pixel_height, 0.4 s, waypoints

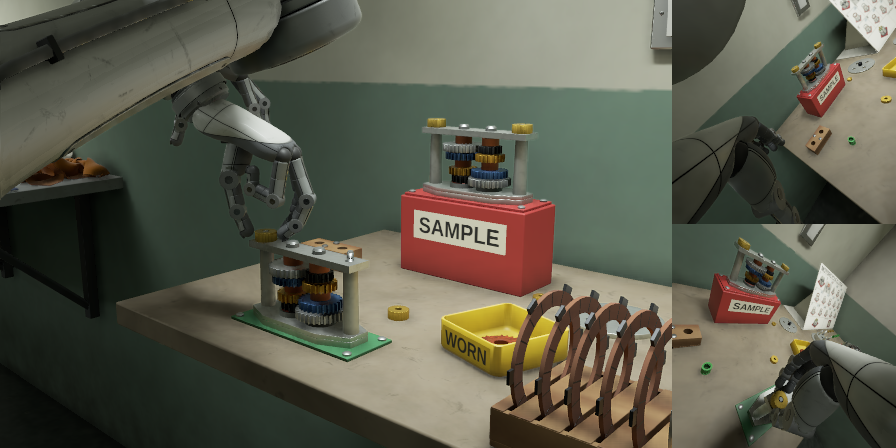R -82 193 830, 0 100 -1, 98 0 -18, 28, tips 15 28 134, 27 71 134, 7 73 135, -11 46 62. L -166 114 1059, 0 100 0, -92 0 -39, 104, tips 9 10 133, 25 -112 135, 6 -113 135, -11 -113 131. Camera 303, 0 23 97, 100 1 0

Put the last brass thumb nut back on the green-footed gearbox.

R267214122500500501504t500499500i500504500m500502500r500498508 L219134189
